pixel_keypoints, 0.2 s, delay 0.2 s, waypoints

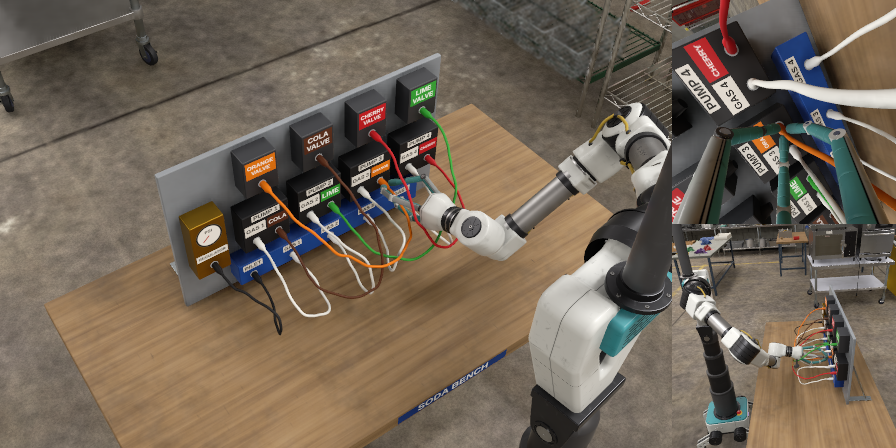R 123 -83 1895, -60 -35 72, -58 81 -9, 10, tips 0 -13 199, 10 5 200, -9 5 199. Base. Camera 1492, -1 -69 -73

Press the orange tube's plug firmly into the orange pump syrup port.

R585468501555433502546453501t500521492i473485486m526485487 B500500500
